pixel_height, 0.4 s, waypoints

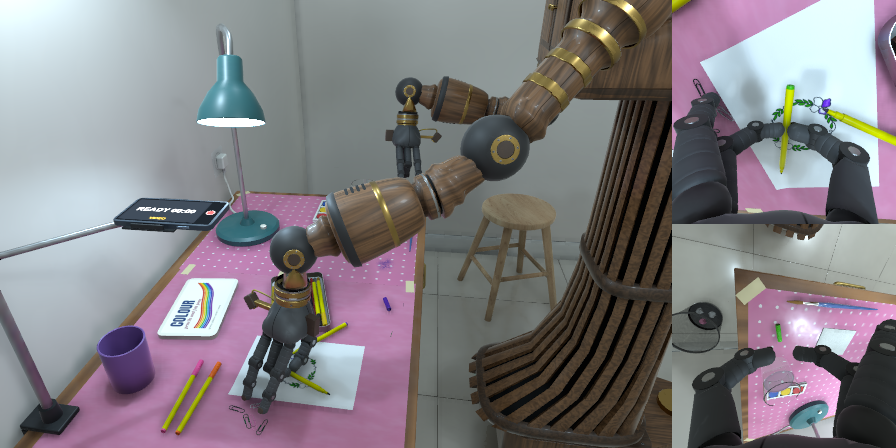R 168 536 1236, -8 96 -28, 6 -28 -96, 18, tips 0 -18 129, 23 101 131, 0 17 130, -23 97 134. L -106 620 597, -11 98 -15, 57 19 80, 2, tips 0 13 130, 23 -78 145, 0 -7 130, -23 -88 140. Camera 625, -2 48 88, 100 4 0

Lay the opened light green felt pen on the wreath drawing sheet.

R402177088500500500501t500500500i500503497m500500500r500505495 L288373005500500500505t500503500i500500500m500497500r500499500
